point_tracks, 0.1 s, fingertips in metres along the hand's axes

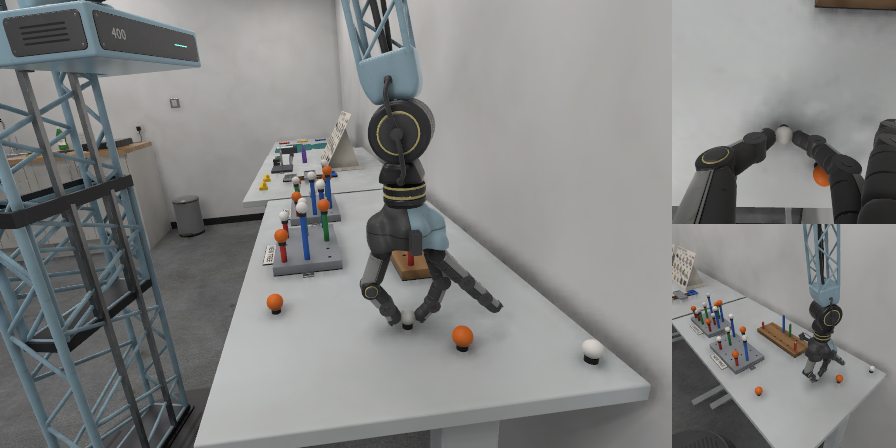R 113 135 606, 8 94 33, 99 -10 4, 20, tips 0 -23 176, 30 122 160, 0 20 179, -30 124 158. Camera 364, -8 -94 -32
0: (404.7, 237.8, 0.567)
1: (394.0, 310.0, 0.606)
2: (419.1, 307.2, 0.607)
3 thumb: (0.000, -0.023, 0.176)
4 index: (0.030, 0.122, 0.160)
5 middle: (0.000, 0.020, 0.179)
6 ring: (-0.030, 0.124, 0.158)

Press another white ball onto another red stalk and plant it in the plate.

0: (405.0, 231.6, 0.569)
1: (400.1, 303.3, 0.608)
2: (413.7, 301.8, 0.609)
3 thumb: (0.000, 0.004, 0.163)
4 index: (0.030, 0.120, 0.162)
5 middle: (0.000, -0.022, 0.155)
6 ring: (-0.030, 0.119, 0.162)
